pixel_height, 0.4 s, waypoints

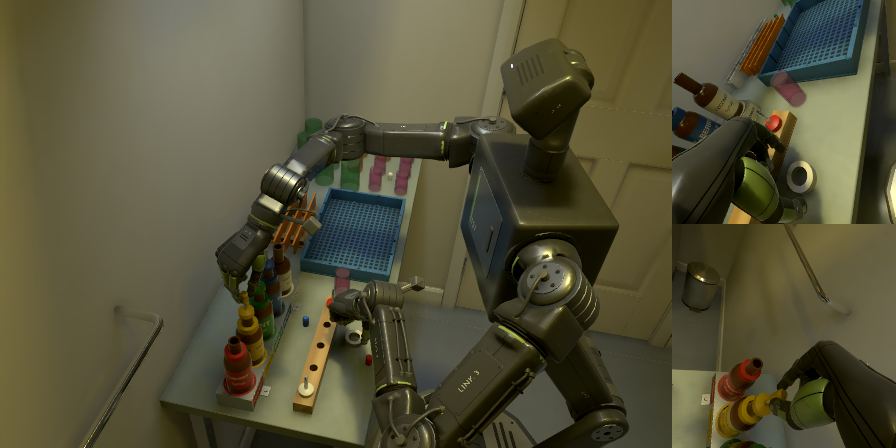R -158 791 739, -5 100 -6, -70 -8 -71, 2, tips 16 36 125, 15 60 126, 7 45 64, -10 42 57, -22 41 52. L 61 975 813, 0 100 -1, 52 -1 -85, 41, tips 15 -8 124, 15 -85 125, 6 -44 75, -10 -40 66, -21 -39 59. Base. Camera 1021, 1 64 77, 100 -2 0

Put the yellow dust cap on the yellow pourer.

R244293229500500500502t500498500i499502500m500500500r500500500l501499501 L353332027500498500491t500493500i500507500m500500500r500501500l500500500 B499499500
